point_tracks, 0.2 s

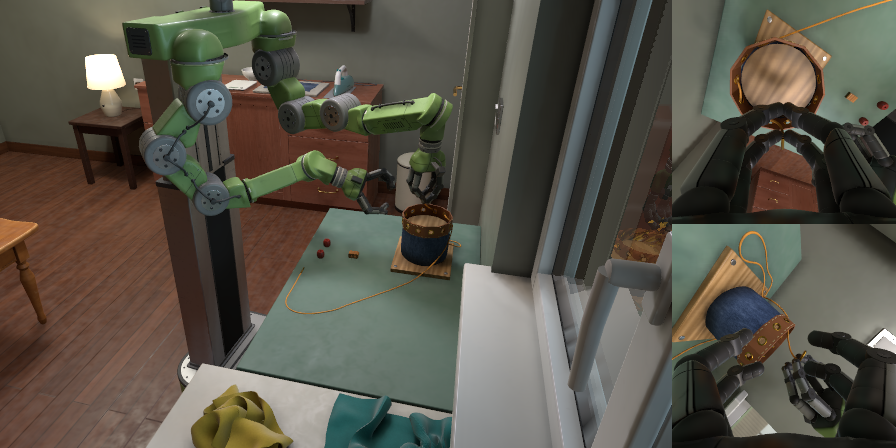R 162 -78 1503, 93 36 11, 34 -92 18, 58, tips 18 -42 144, 18 32 133, -18 30 132, -18 -31 132. L 247 -81 1432, -1 81 59, -97 13 -20, 0, tips 19 4 147, 18 -7 148, -18 -9 148, -18 7 148. Base. Camera 1638, 0 -87 -49
0: (352.3, 181.9, 1.489)
1: (385.3, 208.8, 1.496)
2: (393.6, 184.8, 1.509)
3: (0.018, -0.042, 0.144)
4: (0.018, 0.032, 0.133)
5: (-0.018, 0.030, 0.132)
6: (-0.018, -0.031, 0.132)
10: (427.2, 157.0, 1.362)
11: (419.0, 194.9, 1.430)
12: (425.6, 194.1, 1.434)
13: (0.019, 0.004, 0.147)
14: (0.018, -0.007, 0.148)
15: (-0.018, -0.009, 0.148)
16: (-0.018, 0.007, 0.148)
base: (0.000, 0.000, 0.000)

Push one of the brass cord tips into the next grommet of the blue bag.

0: (352.2, 181.9, 1.489)
1: (386.2, 206.1, 1.497)
2: (392.6, 187.5, 1.508)
3: (0.018, -0.032, 0.133)
4: (0.018, 0.022, 0.131)
5: (-0.018, 0.020, 0.131)
6: (-0.018, -0.021, 0.131)
10: (429.6, 160.3, 1.360)
11: (421.0, 196.8, 1.434)
12: (427.9, 196.3, 1.436)
13: (0.019, -0.007, 0.142)
14: (0.018, 0.010, 0.140)
15: (-0.018, 0.009, 0.140)
16: (-0.018, -0.010, 0.140)
